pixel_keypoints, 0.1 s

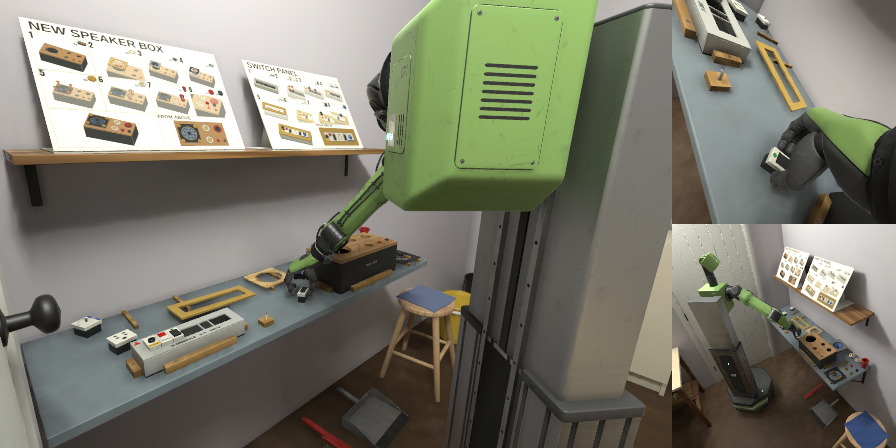R -107 211 1085, 0 92 40, -98 -7 16, 36, tips 15 21 124, 23 72 126, 6 72 125, -10 40 66. Base. Camera 1271, 3 -97 -25

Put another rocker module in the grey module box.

R464548500472599501459597499t500508500i500492500m500493500r500500500 B500500500
